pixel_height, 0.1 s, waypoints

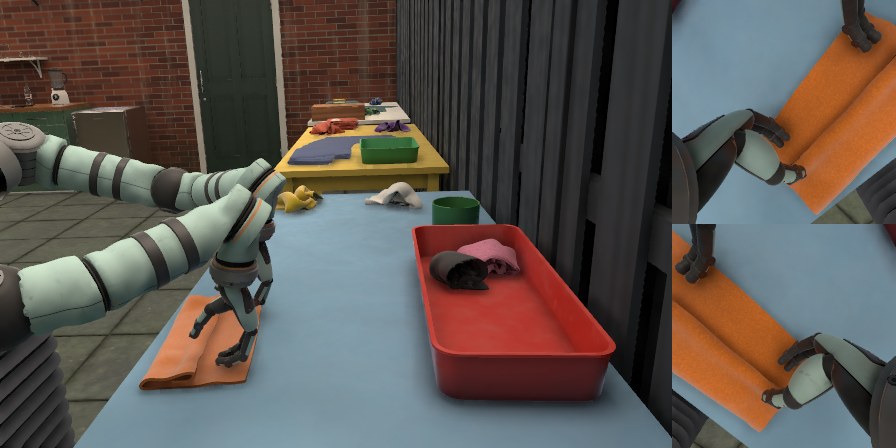R -197 382 696, -73 68 4, 68 73 -3, 39, tips 13 14 105, 18 65 105, 3 65 105. L -197 382 864, -73 68 4, -68 -73 3, 39, tips 13 -14 105, 18 -65 105, 3 -65 105. Base. Camera 425, -1 29 96, 100 4 0

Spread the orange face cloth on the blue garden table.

R207343044499500494529t500484500i500515500m500515500 L229295043499500494529t500516500i500485500m500485500 B500500500
